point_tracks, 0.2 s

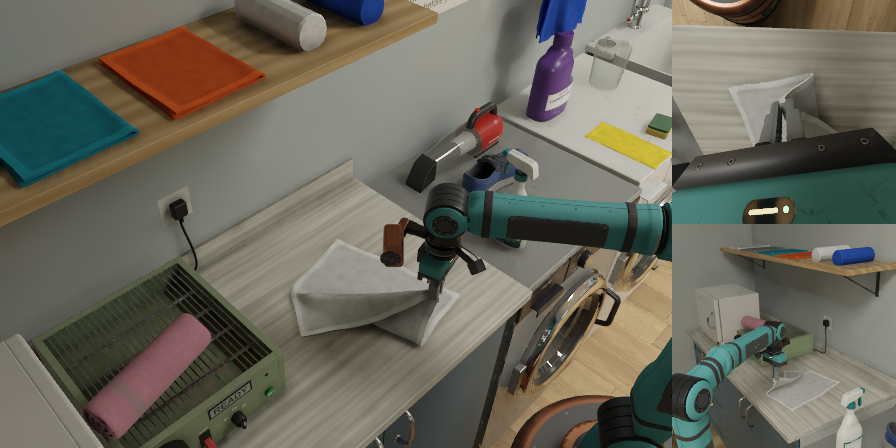R 211 142 1384, 0 75 66, -53 57 -63, 8. Camera 1151, 0 -74 -67
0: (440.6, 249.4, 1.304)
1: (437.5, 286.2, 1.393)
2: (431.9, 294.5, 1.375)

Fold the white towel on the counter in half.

0: (440.5, 249.7, 1.304)
1: (437.3, 286.7, 1.392)
2: (432.0, 294.4, 1.376)
